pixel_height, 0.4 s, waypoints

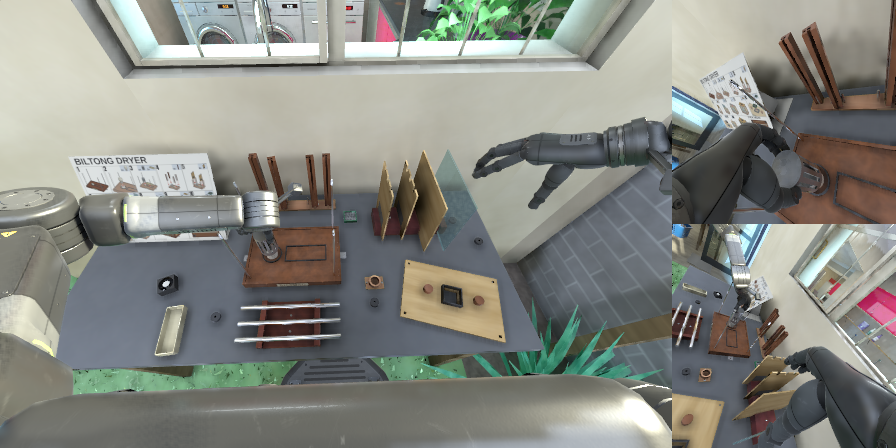R 331 337 331, -17 98 12, -82 -21 53, 96, tips 15 -12 123, 21 106 124, 4 106 125, -13 107 122, -28 104 102. L -209 563 376, 2 100 0, 73 -2 -68, 48, tips 15 -13 124, 24 -76 125, 6 -76 125, -10 -43 56, -22 -42 51. Base. Head -2 54. Camera 712, 0 81 59, 100 0 0

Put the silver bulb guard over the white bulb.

R505186374t500500500r500500500 L263237122500500500485t501487499i499505499m500506498r500500500l500500500 B500500500 E500500
